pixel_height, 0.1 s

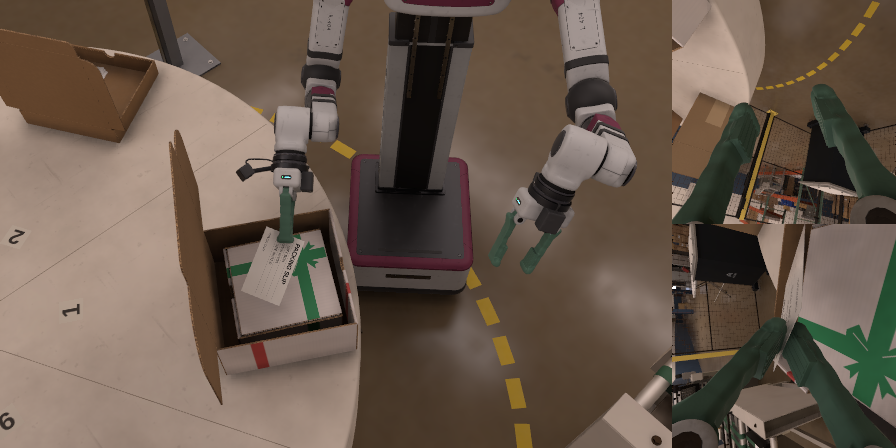R -104 1061 634, -5 47 -88, 3 88 47, 0. L 283 981 541, -33 84 -42, 94 34 -6, 44. Camera 1272, -1 85 53, 100 1 0

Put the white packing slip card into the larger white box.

R285242197 L512258290
